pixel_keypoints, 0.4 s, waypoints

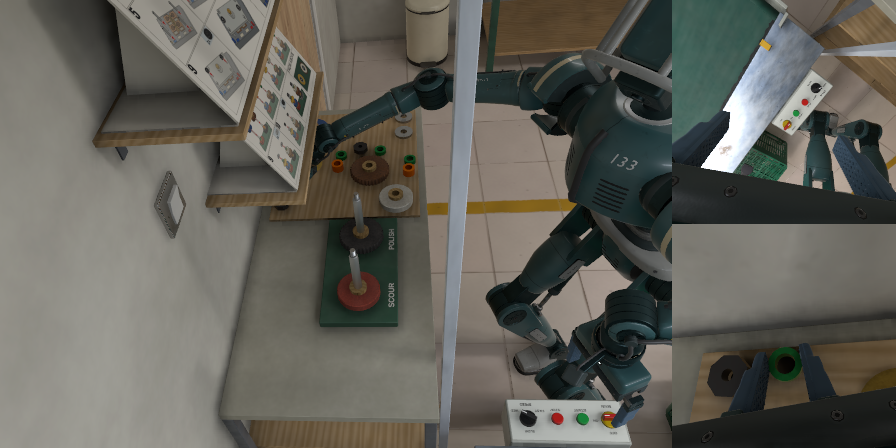R -156 -108 1580, -62 56 55, -7 -74 67, 33. L 423 264 908, 12 67 74, -31 -68 66, 110. Base. Camera 1906, -12 -67 -74

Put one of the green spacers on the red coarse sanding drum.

R505392424477439433476432420 L775686500 B500500500
